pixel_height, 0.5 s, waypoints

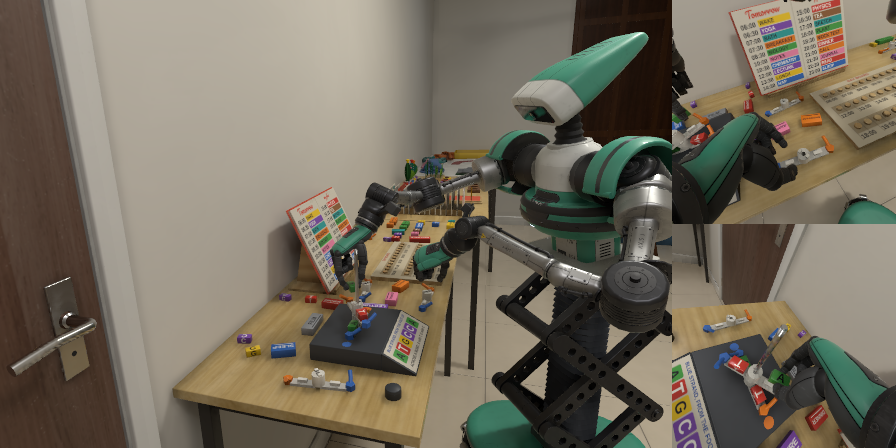R 21 392 948, 6 98 -17, -95 1 -30, 5, tips 15 33 124, 15 61 125, 7 45 63, -10 43 56, -22 42 51. L 233 432 1070, 15 90 41, 94 1 -35, 17, tips 15 -24 124, 15 -70 125, 6 -43 74, -10 -40 66, -22 -39 59. Base. Camera 519, -1 25 97, 100 4 0

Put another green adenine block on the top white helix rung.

R350289112499500501495t501511497i502490497m500500500r500500500l500500500 L430276087500500500501t500500500i500500500m500500500r500500500l500500499 B500500500
